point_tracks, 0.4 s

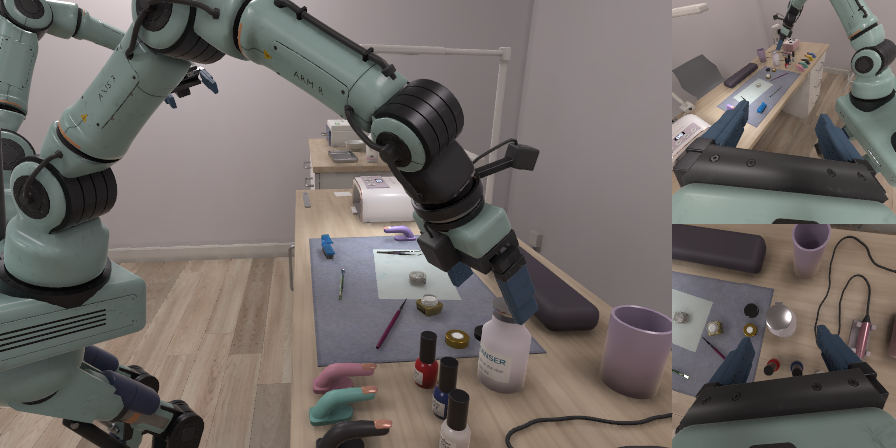R 178 75 505, 47 73 49, 44 29 -85, 88. L -336 -306 1024, 58 59 -56, -81 44 -38, 94. Camera 380, -1 -95 -32
0: (453.6, 210.9, 0.446)
1: (456.6, 270.5, 0.551)
2: (526.4, 309.4, 0.459)
10: (173.0, 72.2, 1.091)
11: (168.7, 100.5, 1.002)
12: (214.3, 84.7, 1.045)

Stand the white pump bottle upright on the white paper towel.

0: (461.9, 232.7, 0.463)
1: (463.3, 286.4, 0.568)
2: (531.9, 327.1, 0.476)
10: (173.0, 72.2, 1.091)
11: (168.7, 100.6, 1.002)
12: (214.3, 84.7, 1.045)
